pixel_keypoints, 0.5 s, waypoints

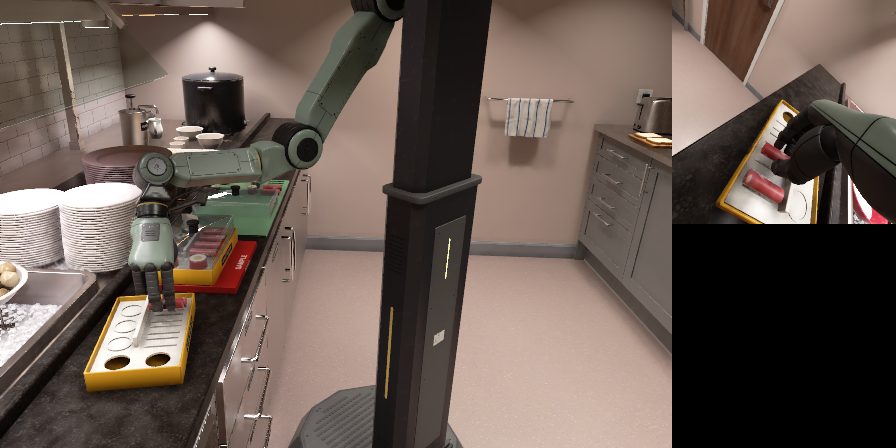R -344 152 1065, -2 93 37, 16 37 -91, 16, tips 20 38 149, 31 73 151, 8 74 149, -13 50 72. Base. Camera 1510, 2 -93 -37

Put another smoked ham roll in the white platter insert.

R325540504331616498330624511t501505499i499496499m500498499r500500500 B500500500
